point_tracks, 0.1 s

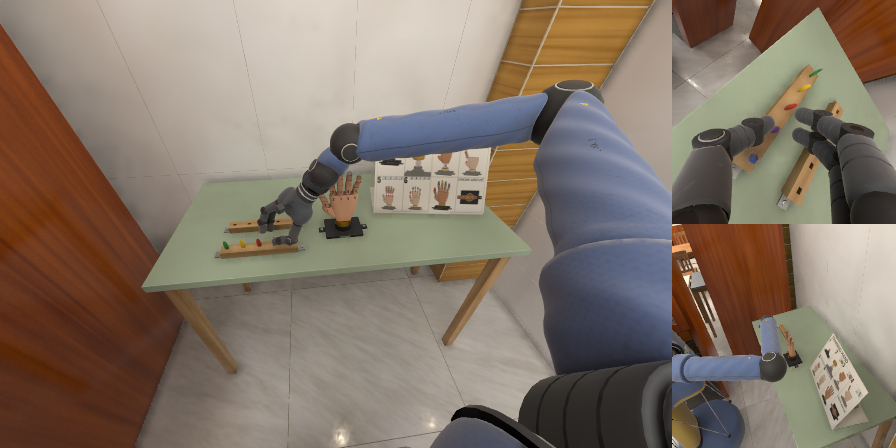R -193 29 728, -63 60 50, -60 -78 19, 24, tips 0 -24 176, 15 23 178, -15 23 178. Base. Head -18 39. Camera 563, 0 -77 -64
0: (292.7, 207.8, 0.668)
1: (275.4, 238.4, 0.724)
2: (267.5, 226.9, 0.732)
3: (0.000, -0.024, 0.176)
4: (0.015, 0.023, 0.178)
5: (-0.015, 0.023, 0.178)
base: (0.000, 0.000, 0.000)
head: (-0.322, 0.685)

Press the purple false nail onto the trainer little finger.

0: (294.2, 212.1, 0.678)
1: (276.0, 241.1, 0.733)
2: (269.6, 231.8, 0.740)
3: (0.000, -0.020, 0.176)
4: (0.015, 0.019, 0.178)
5: (-0.015, 0.019, 0.178)
head: (-0.320, 0.685)
